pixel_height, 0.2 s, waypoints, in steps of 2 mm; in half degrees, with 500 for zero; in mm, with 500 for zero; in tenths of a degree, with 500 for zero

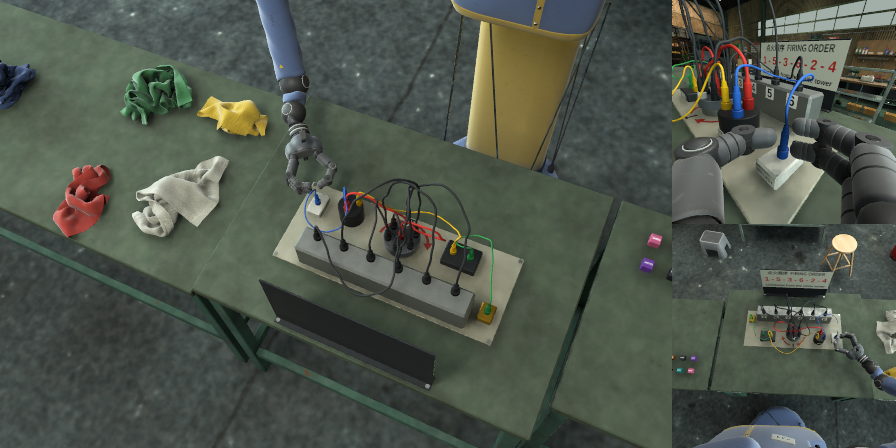R -219 1679 1011, 25 12 -96, -97 -4 -26, 15, tips 0 -20 159, 15 18 160, -15 18 160. Base. Camera 2623, -8 88 47, 100 9 0

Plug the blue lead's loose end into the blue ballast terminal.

R314188472500500500499t500500500i500500500m500499500 B500500500
